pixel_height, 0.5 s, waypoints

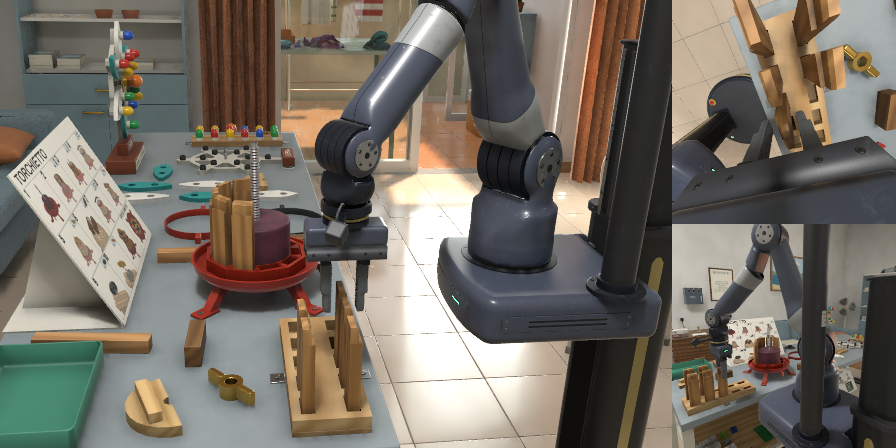R 21 464 934, 0 100 0, -99 0 -14, 36. Base. Camera 587, 1 35 94, 100 -2 0

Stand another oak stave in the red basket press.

R342300123500500500464 B500500500
